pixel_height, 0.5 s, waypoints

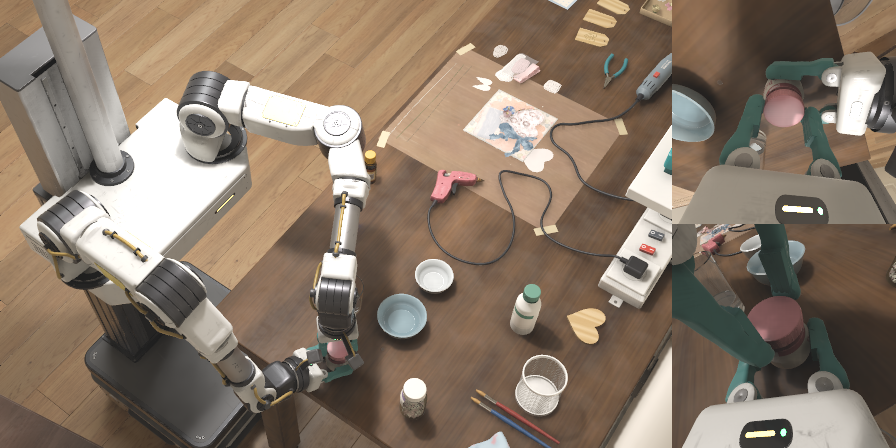R -28 1552 766, 78 34 52, 55 0 -83, 50. L -27 1509 767, 0 100 0, -99 0 -12, 42. Camera 1573, -2 82 57, 100 2 0

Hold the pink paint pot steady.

R337356021501499501490 L338346063500532500515
